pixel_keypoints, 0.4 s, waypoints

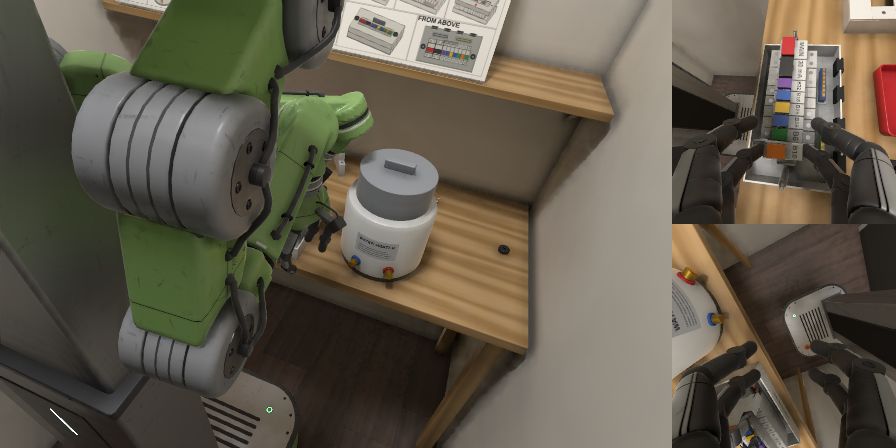R -64 49 711, -8 73 68, -68 46 -57, 58, tips 19 -37 146, 18 37 146, -18 37 147, -18 -37 146. L -123 -60 865, -58 55 60, 27 -56 78, 58, tips 18 37 146, 18 -36 147, -18 -29 149, -18 28 149. Base. Camera 1442, 8 -73 -68

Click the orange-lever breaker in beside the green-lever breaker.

R466464500480522502447556498t500500500i500500500m500500500r500499500 L471415497451448504437478510m500513498r500486497 B500500500
